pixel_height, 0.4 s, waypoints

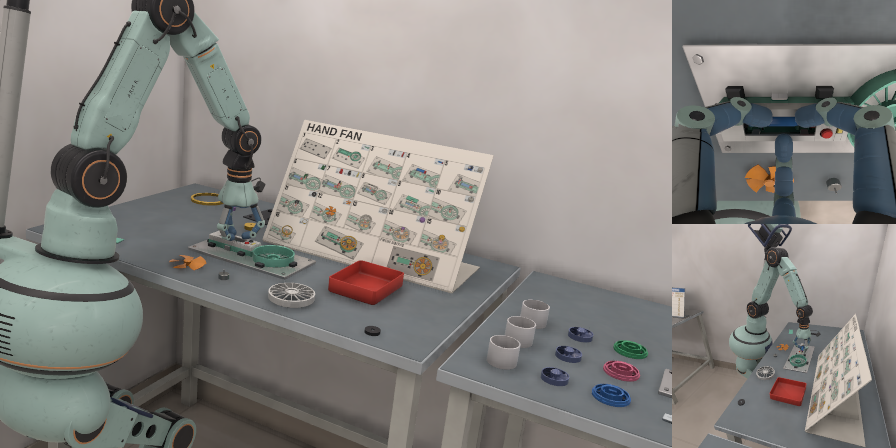R -191 612 1730, 0 100 0, 50 0 -86, 25, tips 0 -21 133, 18 10 133, -17 10 133. Base. Camera 646, 3 30 95, 100 -9 0

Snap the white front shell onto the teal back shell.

R235233045500500500506t500498503i503502503m497501503 B500500500
